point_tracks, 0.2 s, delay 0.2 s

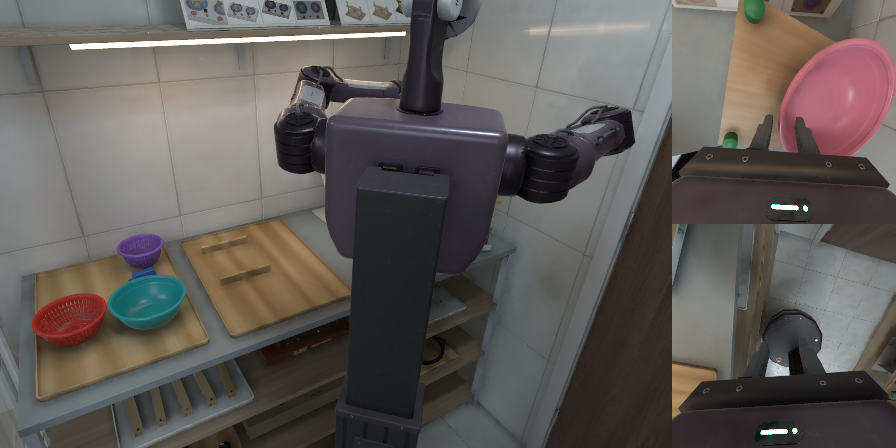R 324 98 1220, -2 88 48, 75 33 -57, 42. L 246 -162 1471, 26 77 58, 88 -44 19, 31. Base. Camera 823, 2 -88 -48
0: (461.1, 220.3, 1.163)
1: (444.3, 254.9, 1.238)
2: (464.9, 263.5, 1.203)
10: (403.7, 141.5, 1.402)
11: (416.8, 170.4, 1.476)
12: (403.5, 177.0, 1.466)
base: (0.000, 0.000, 0.000)

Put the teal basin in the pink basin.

0: (461.2, 220.3, 1.163)
1: (444.3, 254.9, 1.238)
2: (464.9, 263.5, 1.203)
10: (404.2, 134.6, 1.391)
11: (417.4, 164.1, 1.465)
12: (404.0, 170.7, 1.455)
